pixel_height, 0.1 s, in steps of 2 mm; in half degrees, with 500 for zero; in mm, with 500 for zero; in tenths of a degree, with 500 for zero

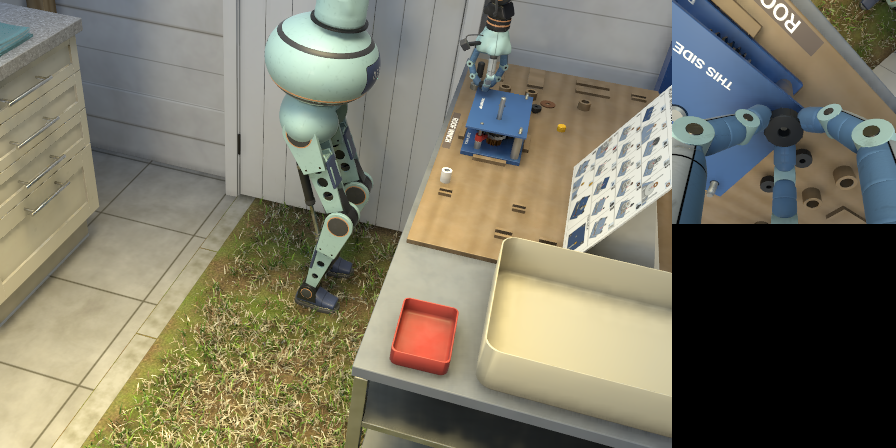R 449 802 1747, 0 100 0, 8 0 100, 22, tips 0 -19 147, 15 11 146, -16 10 146. Base. Camera 1755, 5 59 80, 100 -8 0

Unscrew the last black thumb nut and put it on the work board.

R484082477500445500485t500511495i490489494m513491493 B500500500
